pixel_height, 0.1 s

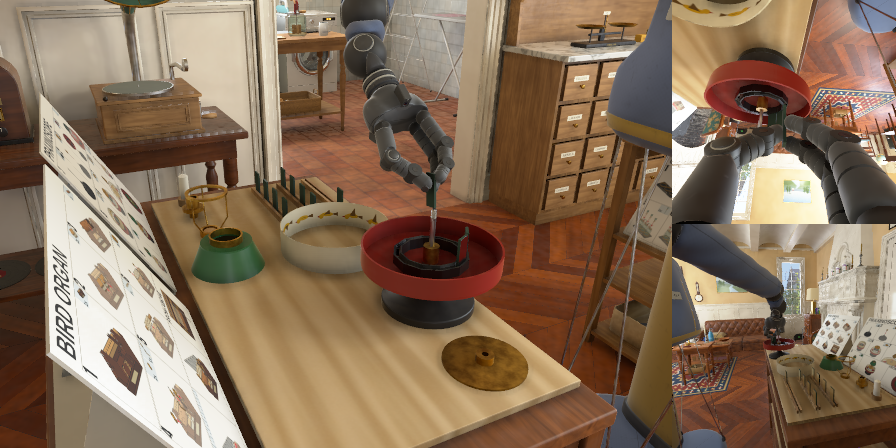R 147 310 845, 36 62 -70, 89 -1 45, 0, tips 0 -10 175, 15 10 178, -15 10 177. Camera 493, 0 42 91, 100 0 0

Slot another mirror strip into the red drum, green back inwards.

R446188181497500498500t500527484i500477488m500479489
